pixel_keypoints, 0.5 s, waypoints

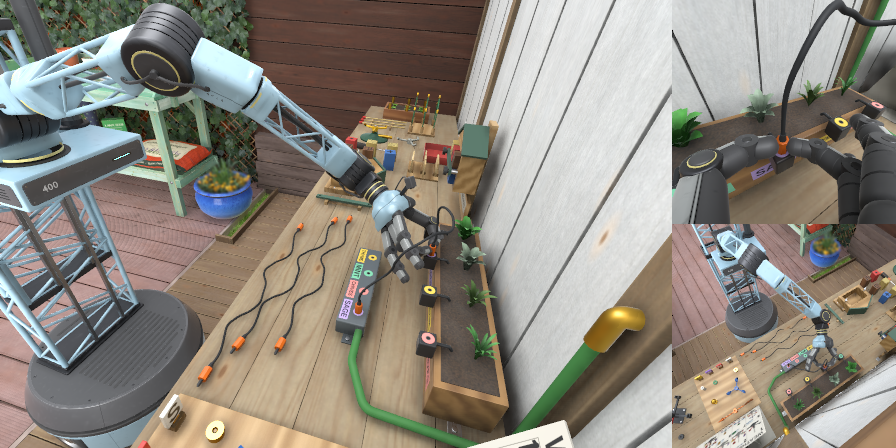R 221 59 745, 63 71 -31, -71 36 -61, 8, tips 0 -18 158, 30 94 176, 0 13 160, -30 94 176. Camera 586, 5 -82 -56

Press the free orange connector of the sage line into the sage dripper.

R559482498596533496592539502t500520487i500499500m500470479r500501500
